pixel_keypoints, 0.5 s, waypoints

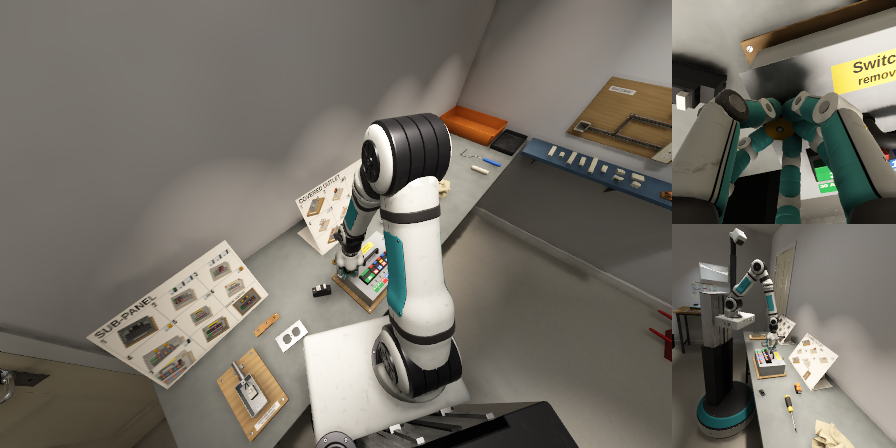R 50 186 896, 0 63 77, 90 33 -27, 17, tips 0 -17 146, 12 -7 145, 12 7 145, -3 17 146, -21 1 146. Base. Camera 921, 0 -64 -77

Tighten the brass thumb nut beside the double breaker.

R513544498509565498513570498t500521487i480516484m476491485r501465479l536488478 B500500500
